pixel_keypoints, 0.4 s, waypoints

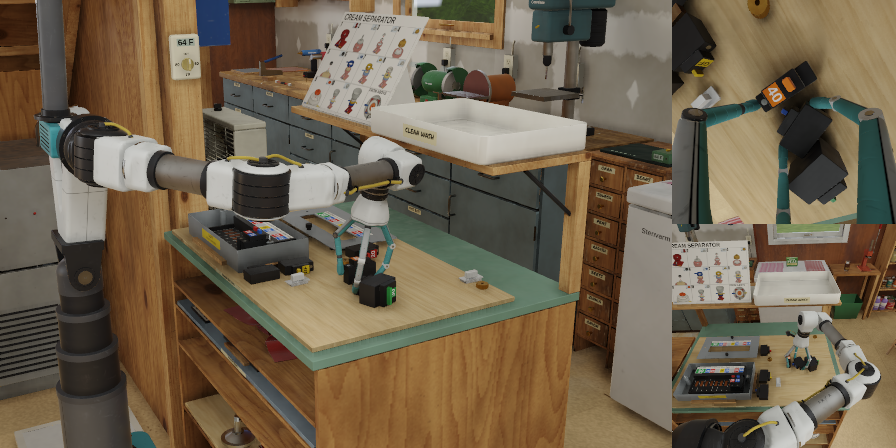R 48 122 1797, -16 90 40, 81 35 -47, 80, tips 0 -44 200, 42 23 200, -42 23 200. Base. Camera 1558, -1 -95 -30

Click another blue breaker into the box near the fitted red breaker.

R529478492504541490536562494t500500500i489499499m511500499 B500500500
